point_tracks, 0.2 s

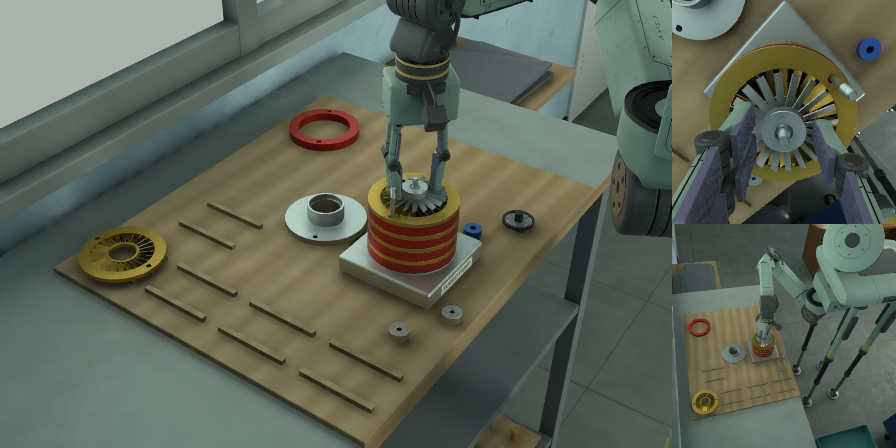R 102 -60 1149, 0 81 59, 99 -9 12, 42. Base. Camera 780, -1 -81 -59
0: (419.3, 92.8, 1.078)
1: (390.8, 178.6, 1.145)
2: (438.1, 174.5, 1.152)
base: (0.000, 0.000, 0.000)

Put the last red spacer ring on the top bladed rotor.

0: (419.7, 69.8, 1.061)
1: (390.7, 158.2, 1.128)
2: (438.6, 154.2, 1.135)
